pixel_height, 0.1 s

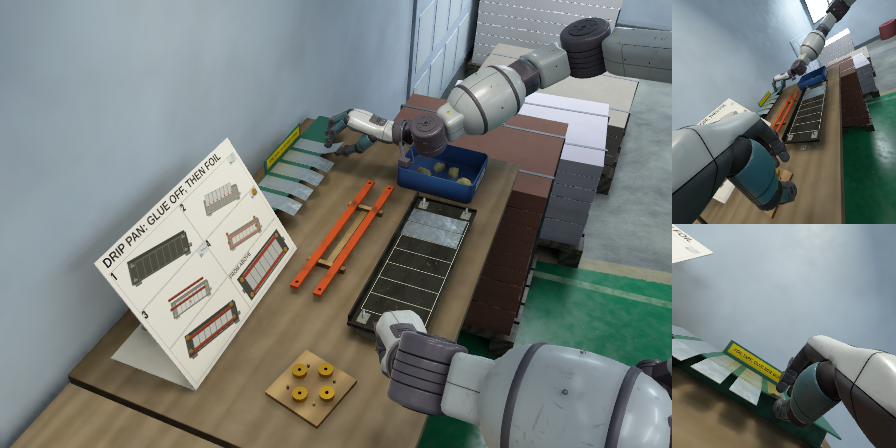R -5 879 1389, -65 71 28, -65 -71 28, 12, tips 22 41 153, 30 72 155, 6 74 154. L 96 799 609, -3 98 17, 20 17 -97, 34, tips 21 -31 153, 30 -85 155, 6 -85 154. Base. Camera 962, 0 64 77, 100 0 0

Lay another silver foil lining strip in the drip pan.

R336143088500500500492t500504500i500494499m500495500 L399370163500500500501t500500500i500500500m500500500 B500500500
